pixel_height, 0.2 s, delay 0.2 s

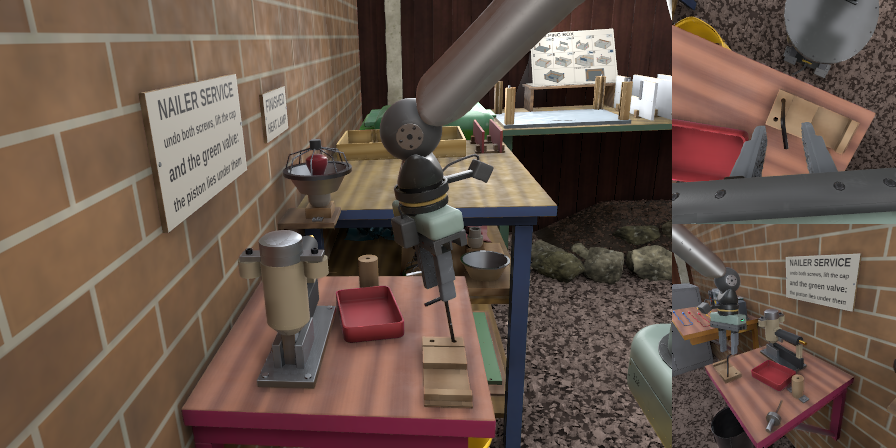R 123 330 689, 16 99 5, 34 -1 -94, 35. Camera 441, -2 32 95, 100 6 0

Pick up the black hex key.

R440297090499497500500
